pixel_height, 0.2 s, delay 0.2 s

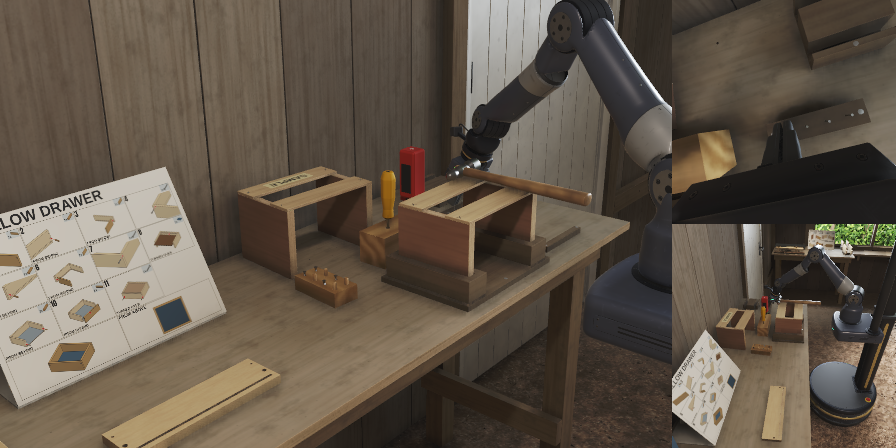R 258 650 1822, -31 90 29, 68 0 73, 2. Base. Camera 714, -1 36 93, 100 3 0

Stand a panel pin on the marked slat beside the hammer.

R455181109500491499498 B500500500
